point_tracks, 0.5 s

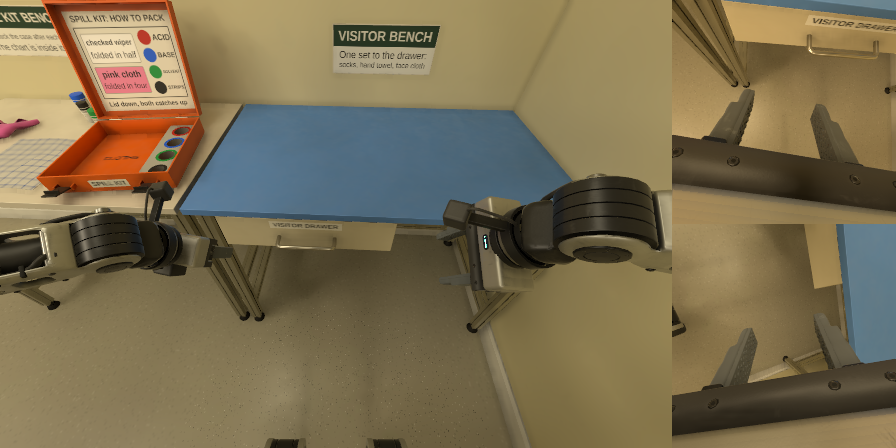R 178 54 424, -24 27 93, 5 -95 29, 60. L -248 50 528, 13 13 98, 97 17 -15, 60. Base. Head 0 48. Camera 1295, 0 -67 -74
0: (511.0, 240.7, 0.312)
1: (448.6, 282.5, 0.412)
2: (444.8, 232.4, 0.436)
10: (163.7, 245.1, 0.410)
11: (228.3, 251.9, 0.522)
12: (191.6, 244.5, 0.533)
base: (0.000, 0.000, 0.000)
head: (0.000, 0.837)

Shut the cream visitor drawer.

done
